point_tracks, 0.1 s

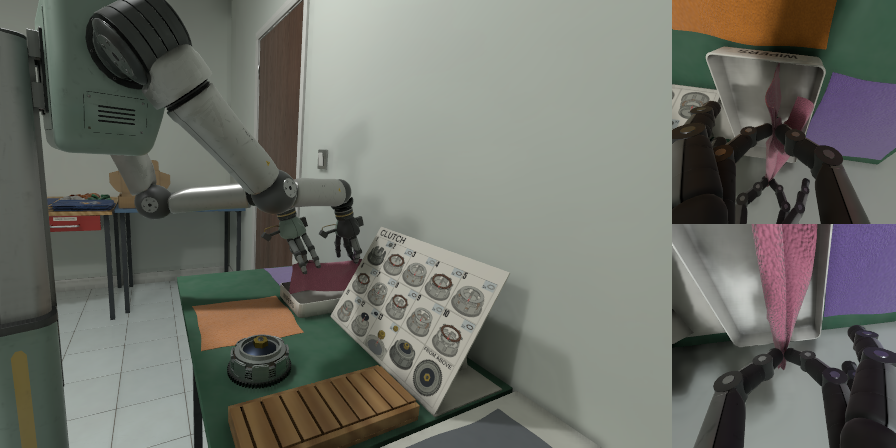R 61 114 1144, 22 93 31, -41 -20 89, 0, tips 0 -10 144, 23 78 145, 0 8 145, -23 77 145. L -111 118 1076, 25 94 25, -47 -11 88, 1, tips 0 -1 143, 23 -78 145, 0 -20 145, -23 -77 145. Base. Camera 458, 7 -98 -19
0: (345.7, 223.9, 1.107)
1: (354.4, 257.8, 1.136)
2: (351.7, 256.1, 1.153)
3: (0.000, -0.010, 0.144)
4: (0.023, 0.078, 0.145)
5: (0.000, 0.008, 0.145)
6: (-0.023, 0.077, 0.145)
10: (289.3, 224.7, 1.046)
11: (298.6, 259.6, 1.085)
12: (301.2, 260.9, 1.067)
13: (0.000, -0.001, 0.143)
14: (0.023, -0.078, 0.145)
15: (0.000, -0.020, 0.145)
16: (-0.023, -0.077, 0.145)
base: (0.000, 0.000, 0.000)

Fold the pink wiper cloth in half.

0: (342.7, 218.6, 1.114)
1: (351.8, 252.7, 1.139)
2: (349.2, 251.2, 1.157)
3: (0.000, -0.005, 0.142)
5: (0.000, -0.001, 0.141)
10: (286.2, 218.7, 1.053)
11: (295.7, 253.5, 1.092)
12: (298.0, 254.7, 1.075)
13: (0.000, -0.006, 0.140)
15: (0.000, -0.012, 0.143)
16: (-0.023, -0.078, 0.145)
